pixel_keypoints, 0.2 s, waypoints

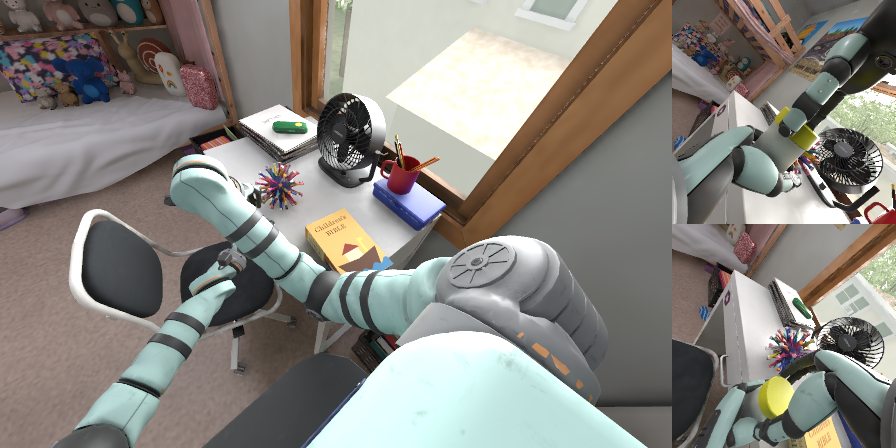R -208 -23 570, -4 64 77, 21 -75 63, 60, tips 13 3 105, 17 76 105, 4 76 105. L -177 -7 624, 83 -43 36, 56 66 -50, 0, tips 14 -30 105, 19 -41 95, 5 -31 87. Camera 1337, 10 -61 -79

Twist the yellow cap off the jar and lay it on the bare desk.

R400423502407500506419469496t500505500i500496500m500495500 L386526499434500496429490503t502478493i498508496m501508493
